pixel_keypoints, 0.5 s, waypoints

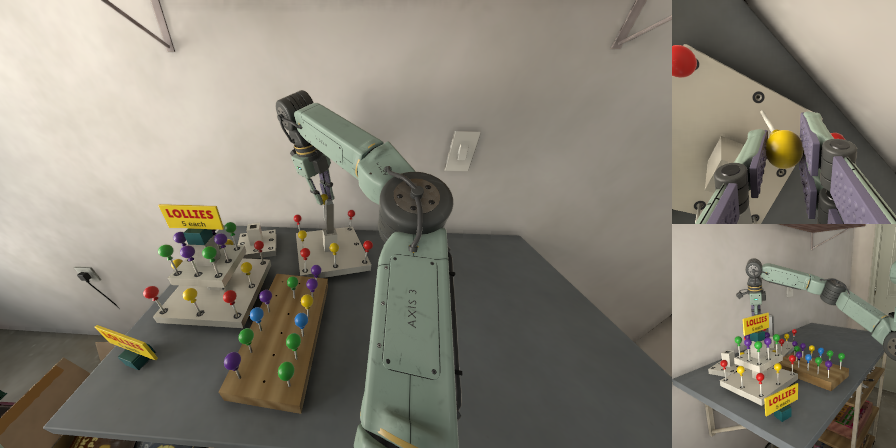R -38 -84 676, 21 70 68, 71 -59 38, 22. Base. Camera 471, 0 -84 -54

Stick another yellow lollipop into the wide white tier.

R476421535483474535491465528 B500500500
